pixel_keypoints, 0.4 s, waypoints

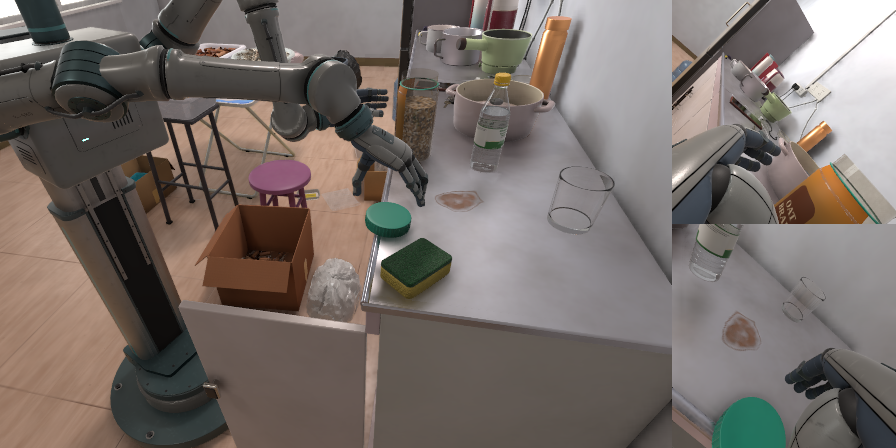R 96 -59 707, 3 80 60, 99 8 -15, 93, tips 15 -10 122, 21 103 119, 4 105 123, -13 105 119, -28 102 98. L 108 -284 914, 98 11 -17, -21 60 -77, 93, tips 15 15 120, 22 -108 116, 4 -109 120, -13 -110 117, -28 -106 95. Camera 1317, -3 -80 -60

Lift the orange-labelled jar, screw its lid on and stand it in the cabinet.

R555404558522484551581490555 L534322488t500506497i500494496m500494496r500494496l500494495
